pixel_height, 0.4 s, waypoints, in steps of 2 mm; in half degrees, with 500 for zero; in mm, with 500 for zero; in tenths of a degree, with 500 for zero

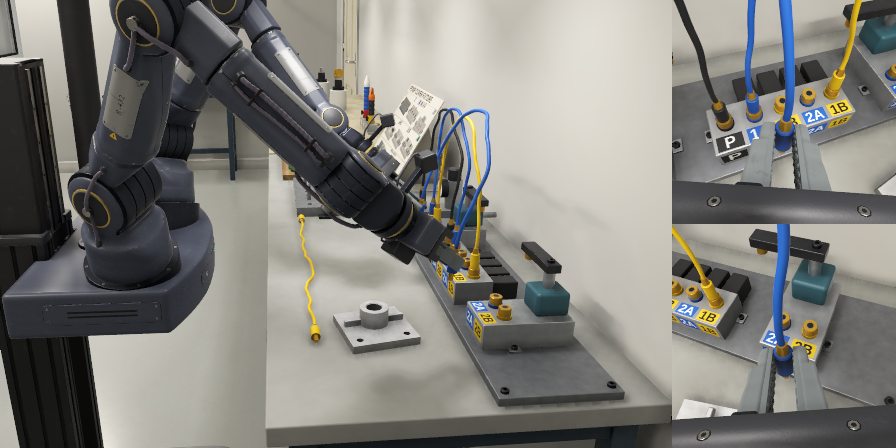R 170 353 855, 68 62 39, 51 -1 -86, 14. L 152 355 1130, 75 61 -24, -31 0 -95, 14. Base. Camera 1364, 0 33 94, 100 0 0

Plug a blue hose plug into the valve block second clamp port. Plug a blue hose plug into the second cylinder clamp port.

R483261494509514486486 L453224494496490486486 B500500500
